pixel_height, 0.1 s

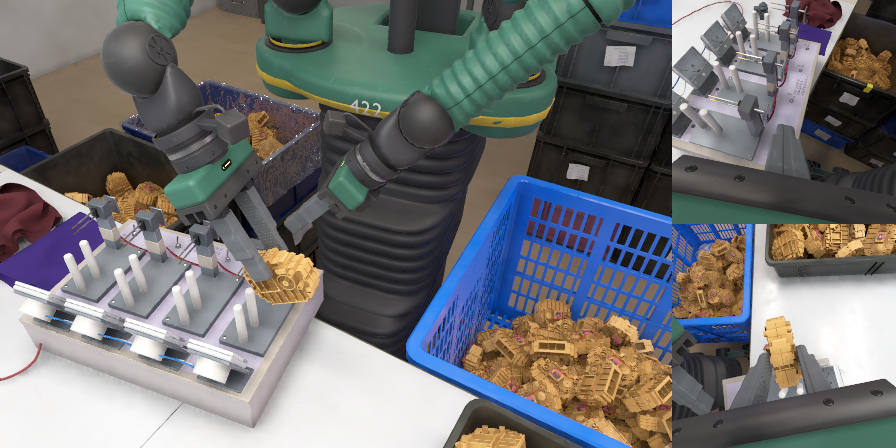R -86 433 465, 42 89 -16, -36 0 -93, 34. L -66 501 620, -69 72 10, 26 11 96, 0. Camera 685, 0 63 78, 100 1 0

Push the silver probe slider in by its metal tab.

R264256252495484508490 L282225173500500500501
